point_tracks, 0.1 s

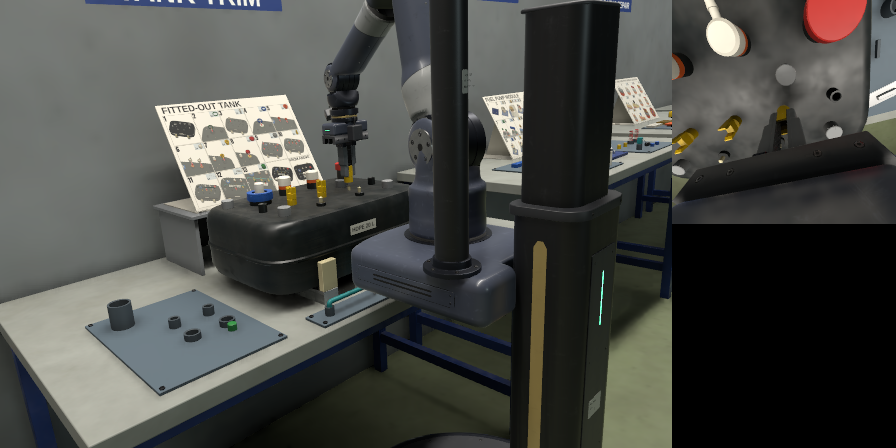R 29 -131 1294, 7 96 26, 74 -23 63, 11. Base. Camera 447, -7 -96 -26
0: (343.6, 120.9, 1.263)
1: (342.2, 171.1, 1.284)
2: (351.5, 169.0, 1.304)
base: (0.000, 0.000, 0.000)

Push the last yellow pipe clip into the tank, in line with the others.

0: (344.2, 126.0, 1.265)
1: (344.5, 175.6, 1.290)
2: (350.5, 174.3, 1.303)
